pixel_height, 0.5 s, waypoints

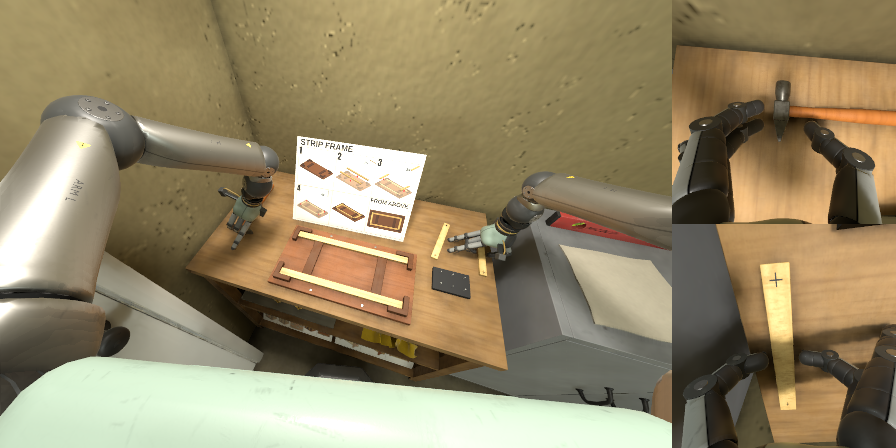R 497 673 395, 1 100 0, -95 1 31, 31, tips 0 -26 129, 23 102 129, 0 23 131, -23 102 129. L -324 611 492, -48 87 13, 28 1 96, 46, tips 0 33 145, 23 -31 147, 0 -31 146, -23 -103 129. Base. Head 5 52. Camera 674, 0 79 62, 100 0 0

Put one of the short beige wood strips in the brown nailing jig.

R479253001500500500487t500506500i500500500m500492500r500500500 L243220063500500500501t500500500i500500500m500500500r500500500 B500500500
